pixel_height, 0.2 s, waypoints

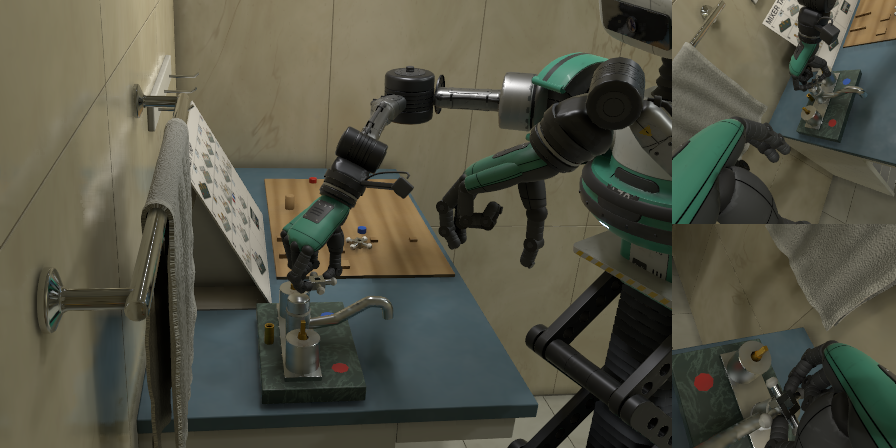R -4 545 1017, 1 100 1, -70 2 -71, 14, tips 17 26 107, 18 65 108, 6 45 63, -10 43 56, -22 42 51. L 194 349 775, 0 100 0, 83 0 -56, 69, tips 15 -4 125, 24 -89 126, 6 -89 126, -10 -40 66, -21 -39 60. Base. Camera 669, 2 39 92, 100 -5 0

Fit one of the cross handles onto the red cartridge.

R305298127499510501486t500503498i501494498m500500500r500500500l500500501 L491244320500500500499t500500500i500500500m500500500r500500500l500500500 B500500500
